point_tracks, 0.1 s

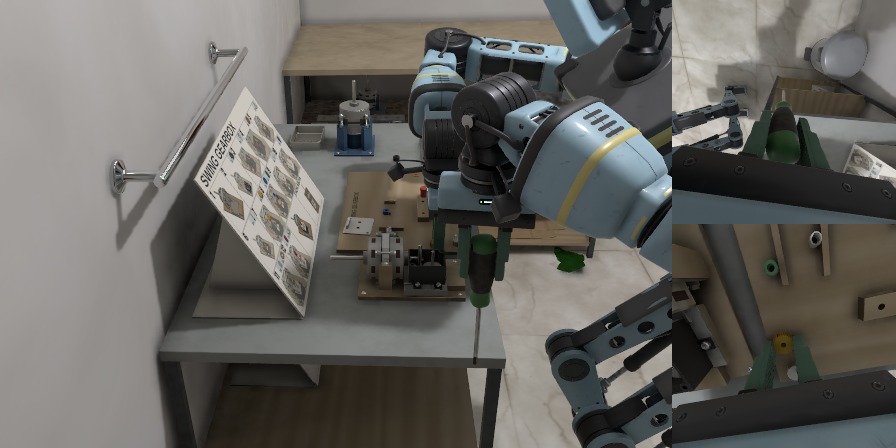R 196 27 1304, 3 86 51, 7 -51 86, 23. L 182 54 847, 5 86 51, -98 -7 20, 31. Base. Camera 721, -3 -86 -51
0: (440.1, 181.6, 1.243)
1: (437.9, 243.3, 1.286)
2: (436.6, 231.3, 1.323)
10: (487.4, 180.8, 0.786)
11: (460.0, 265.0, 0.853)
12: (502.2, 268.2, 0.842)
base: (0.000, 0.000, 0.000)

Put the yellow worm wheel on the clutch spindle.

0: (440.5, 168.5, 1.226)
1: (438.1, 230.7, 1.271)
2: (437.0, 220.5, 1.303)
10: (487.4, 180.5, 0.786)
11: (472.8, 265.8, 0.849)
12: (489.2, 267.0, 0.845)
